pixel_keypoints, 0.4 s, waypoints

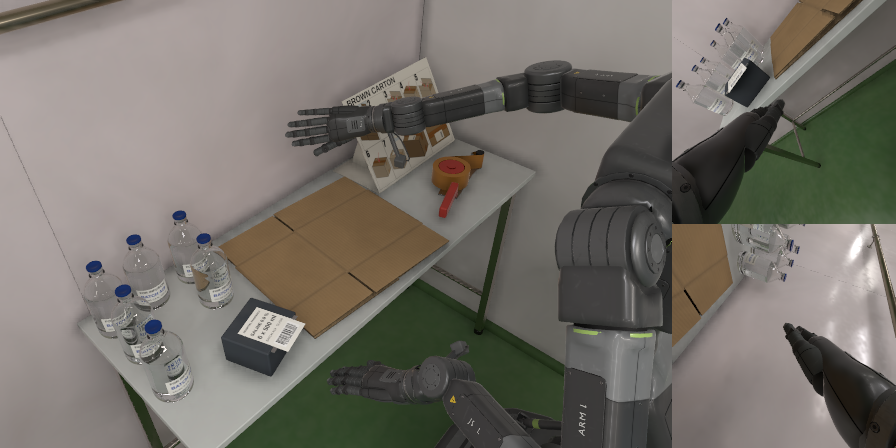R -26 -231 1324, -50 -21 84, -85 30 -43, 30, tips 55 104 74, 27 145 95, 4 153 102, -17 145 97, -39 120 88. L 84 356 1070, -12 79 60, 79 44 -42, 29, tips 55 -104 74, 26 -141 100, 5 -154 102, -18 -145 97, -39 -123 85. Base. Camera 1705, -2 -77 -64

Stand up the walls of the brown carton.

R525393533522419536501422541t500500501i500500500r500501500l500502497 L587681554582744558563716561t499500500i500497496m500501501r500500500l500500501 B500500500
